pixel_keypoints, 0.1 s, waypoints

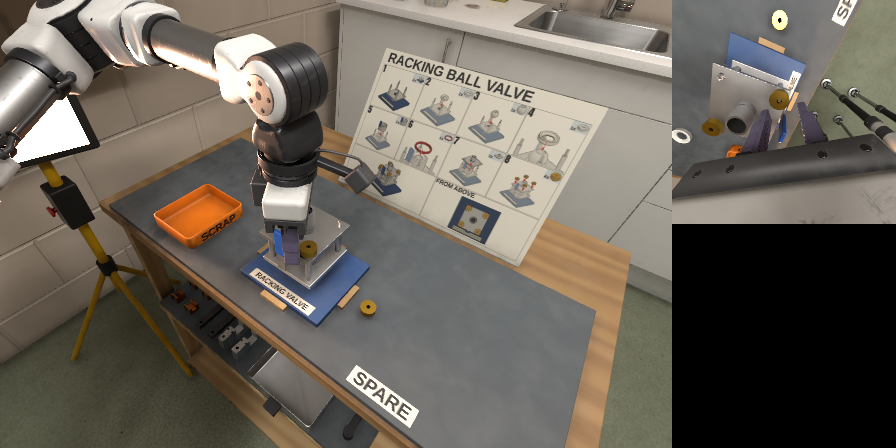R -58 27 498, -4 73 68, -5 68 -73, 37. Camera 504, 5 -73 -69

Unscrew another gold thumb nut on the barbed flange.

R470419511473506503469544515
